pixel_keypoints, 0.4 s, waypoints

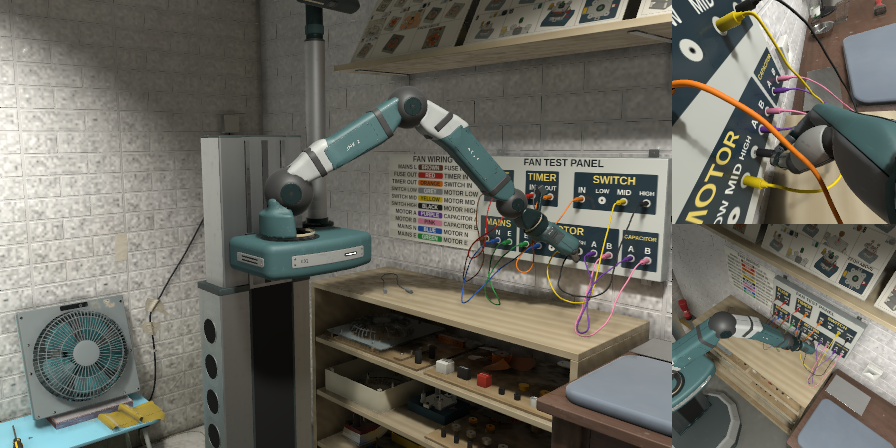R 615 77 1579, 50 41 76, 59 48 -65, 0, tips 15 37 125, 16 53 126, 6 44 73. Base. Camera 457, -1 -99 -14

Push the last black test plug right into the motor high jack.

R723514501730538501737544501t503522491i505476490m500500496
